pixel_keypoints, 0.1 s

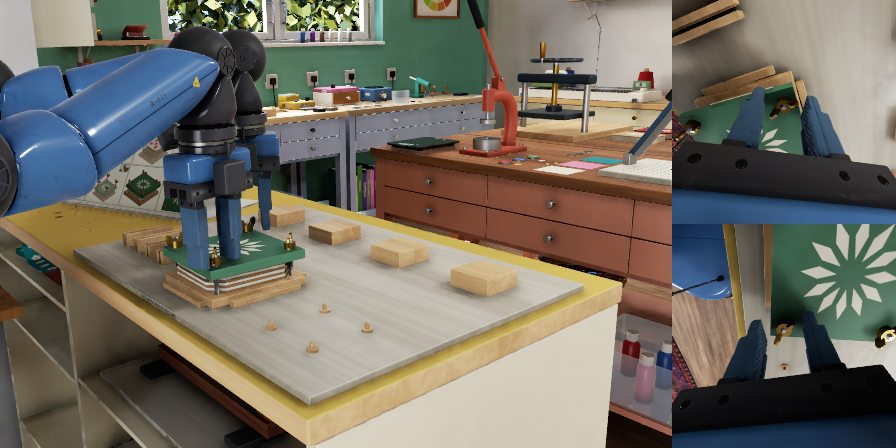R -145 34 820, 2 97 26, 61 -22 76, 40. L -125 -4 966, 2 97 26, 98 -7 16, 40. Base. Camera 1163, -2 -97 -25

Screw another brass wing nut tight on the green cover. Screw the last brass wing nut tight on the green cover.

R371393500369553493386531507 L406367500429488513393499487 B500500500
